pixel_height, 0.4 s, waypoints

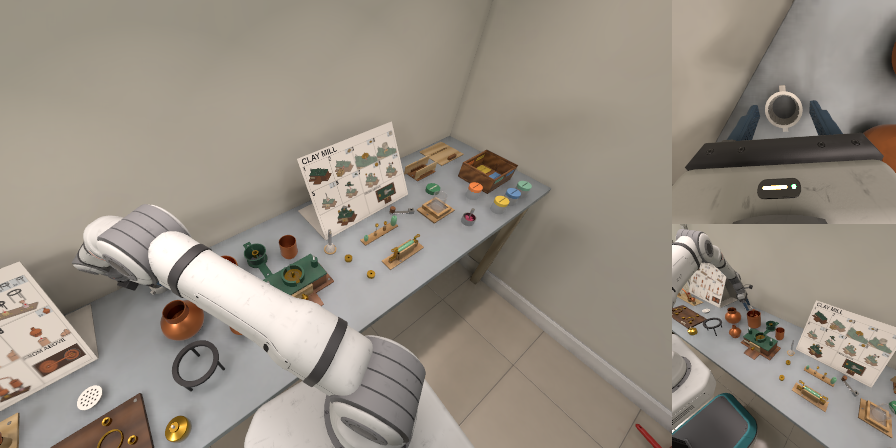R -546 757 473, 8 95 29, 96 1 -28, 73. Base. Camera 790, 0 73 69, 100 0 0

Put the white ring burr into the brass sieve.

R156280033500500500469 B500500500
